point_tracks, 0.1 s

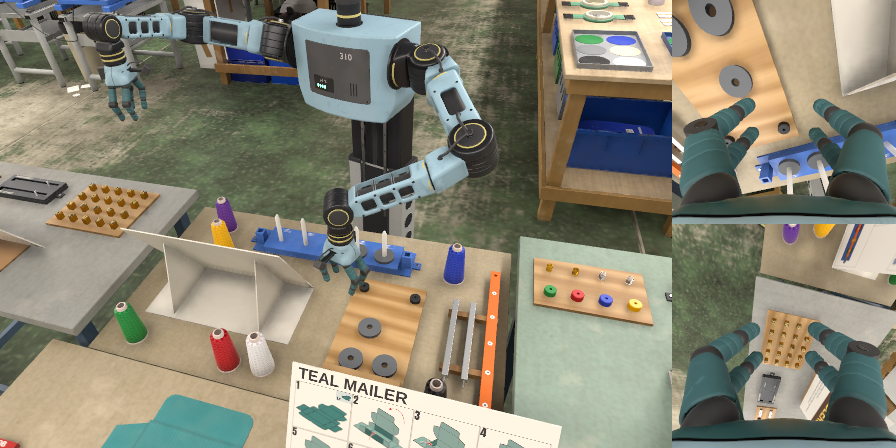R -563 -316 1310, 7 77 64, -7 64 -77, 49, tips 19 -33 131, 19 33 131, -19 33 131, -19 -33 131. L 19 135 1161, 6 77 64, -79 -35 51, 60, tips 19 38 131, 19 -38 131, -19 -38 131, -19 38 131. Base. Camera 968, -7 -77 -64
0: (116.4, 66.6, 1.233)
1: (136.9, 103.4, 1.336)
2: (126.8, 114.8, 1.283)
3: (0.019, -0.033, 0.131)
4: (0.019, 0.033, 0.131)
5: (-0.019, 0.033, 0.131)
6: (-0.019, -0.033, 0.131)
10: (339.9, 241.7, 1.085)
11: (330.0, 271.5, 1.181)
12: (355.8, 284.9, 1.141)
13: (0.019, 0.038, 0.131)
14: (0.019, -0.038, 0.131)
15: (-0.019, -0.038, 0.131)
16: (-0.019, 0.038, 0.131)
base: (0.000, 0.000, 0.000)

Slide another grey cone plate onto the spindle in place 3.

0: (115.3, 67.8, 1.232)
1: (136.0, 104.5, 1.335)
2: (125.9, 116.0, 1.282)
10: (339.1, 242.9, 1.084)
11: (329.3, 272.5, 1.180)
12: (355.1, 286.0, 1.140)
14: (0.019, -0.037, 0.131)
